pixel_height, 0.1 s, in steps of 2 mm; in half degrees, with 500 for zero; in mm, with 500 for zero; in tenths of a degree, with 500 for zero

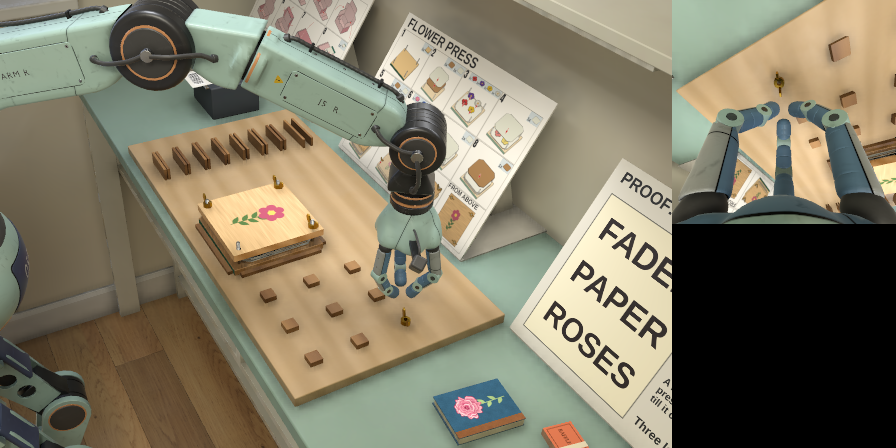R 120 760 887, -1 100 1, -90 -1 45, 13, tips 0 -15 147, 12 7 147, -13 7 146. Base. Camera 1632, 2 59 81, 100 -3 0

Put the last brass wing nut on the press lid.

R405288436500500499499i500500500m500500500 B500500500
